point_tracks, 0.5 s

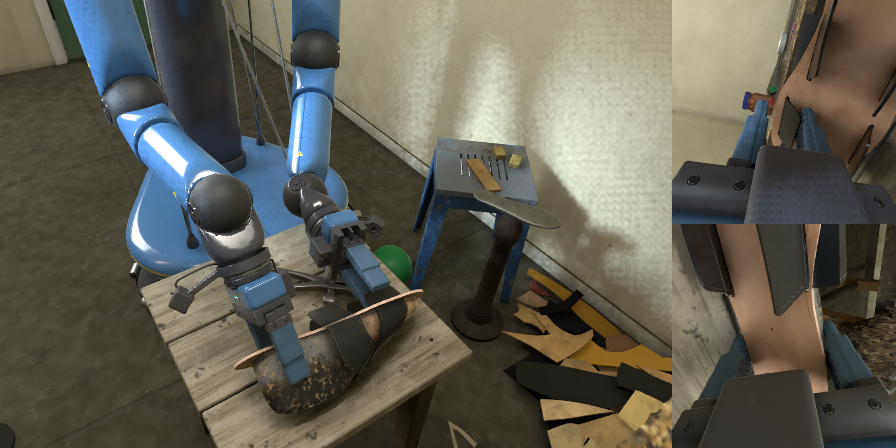R -68 182 642, 34 93 15, 47 -3 -88, 72. L 53 93 681, 47 63 -62, -12 74 66, 32. Camera 1052, 3 -75 -66
0: (250.0, 278.6, 0.625)
1: (271.0, 354.9, 0.683)
2: (297.4, 370.6, 0.601)
10: (333.0, 234.4, 0.755)
11: (370.2, 302.0, 0.698)
12: (376.7, 277.5, 0.663)

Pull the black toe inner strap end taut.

0: (249.9, 278.9, 0.624)
1: (272.3, 355.6, 0.679)
2: (295.8, 370.0, 0.606)
10: (333.0, 234.4, 0.755)
11: (372.1, 294.7, 0.687)
12: (374.6, 285.3, 0.674)
